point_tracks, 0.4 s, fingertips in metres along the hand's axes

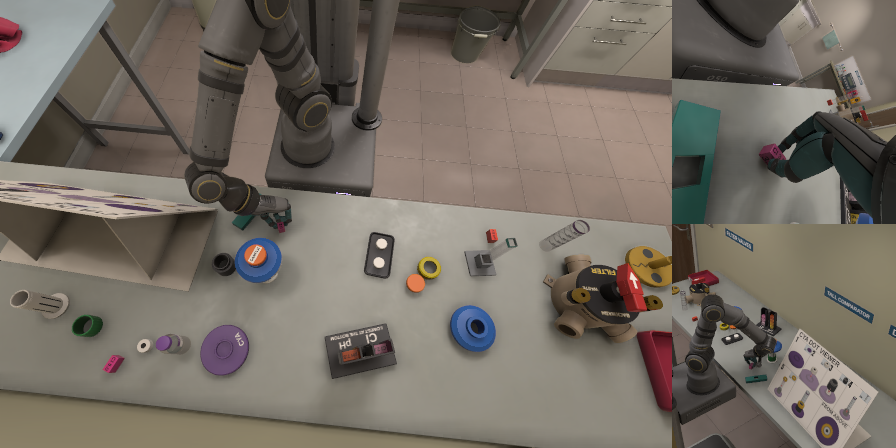R -134 0 720, 3 59 80, 96 -24 14, 3, tips 13 28 104, 13 50 105, 5 37 56. Base. Camera 680, 3 -42 -91
0: (269.0, 188.6, 0.624)
1: (274.5, 224.0, 0.719)
2: (284.2, 221.7, 0.722)
3 thumb: (0.013, 0.028, 0.104)
4 index: (0.013, 0.050, 0.105)
5 middle: (0.005, 0.037, 0.056)
base: (0.000, 0.000, 0.000)

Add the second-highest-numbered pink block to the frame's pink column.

0: (272.9, 184.9, 0.587)
1: (278.3, 222.5, 0.683)
2: (287.1, 220.8, 0.685)
3 thumb: (0.014, 0.040, 0.100)
4 index: (0.015, 0.039, 0.101)
5 middle: (0.005, 0.037, 0.053)
